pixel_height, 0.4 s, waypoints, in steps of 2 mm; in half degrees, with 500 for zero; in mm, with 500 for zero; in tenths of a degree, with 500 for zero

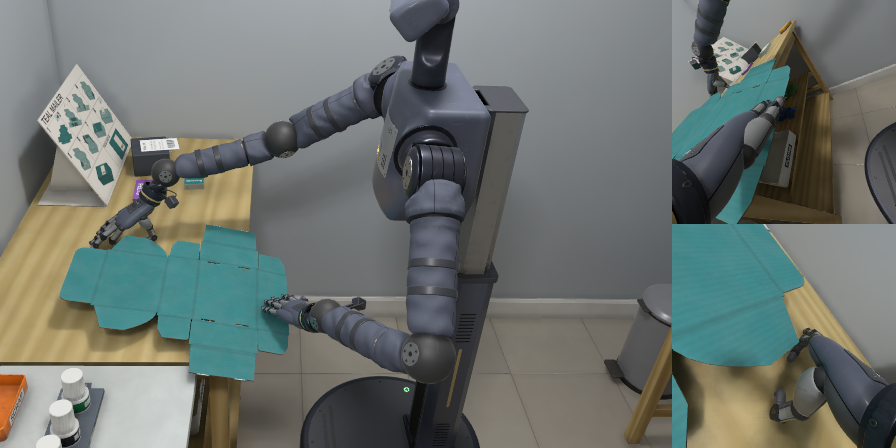R -457 1081 1498, 2 100 1, -87 2 -49, 84, tips 15 16 107, 16 78 108, 4 154 101, -18 147 95, -38 123 85. L -17 1123 1245, -12 98 17, 52 21 -83, 29, tips 56 -104 74, 27 -144 97, 4 -151 105, -18 -145 97, -40 -123 86. Base. Camera 1880, 4 54 84, 100 -7 0

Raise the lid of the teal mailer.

R138252400500500500499t500500500i500501500m500499500r500501498l500500500 L295333378500500500502t500500500i500501500m500497494r500501500l500499499 B500500500
